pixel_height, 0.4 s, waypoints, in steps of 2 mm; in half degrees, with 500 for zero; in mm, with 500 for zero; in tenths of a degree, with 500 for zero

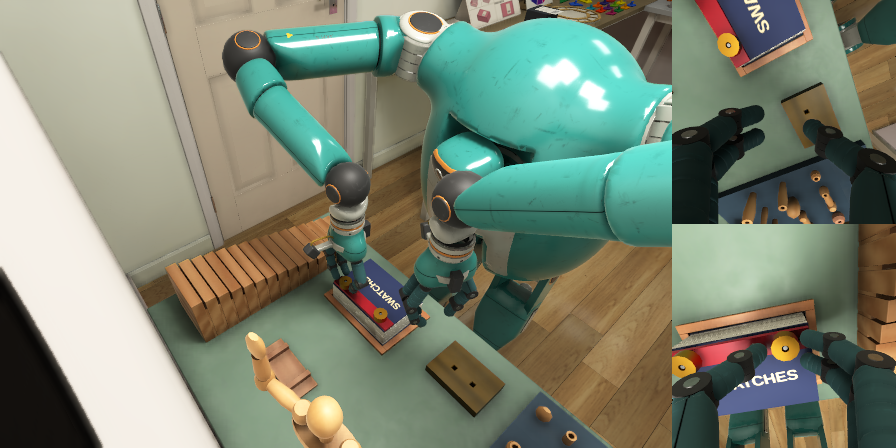R 13 635 524, 0 100 1, -51 -1 86, 29, tips 0 -24 145, 12 22 146, -12 22 147. L 153 561 394, 1 100 0, 99 -1 17, 34, tips 0 26 146, 12 -25 147, -12 -25 146. Base. Camera 1472, -1 68 73, 100 1 0

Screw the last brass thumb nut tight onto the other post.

R347277418500403499499t500501500i500500500m500500500 L434310455500500500499t500500500i500500500m500500501 B500500500
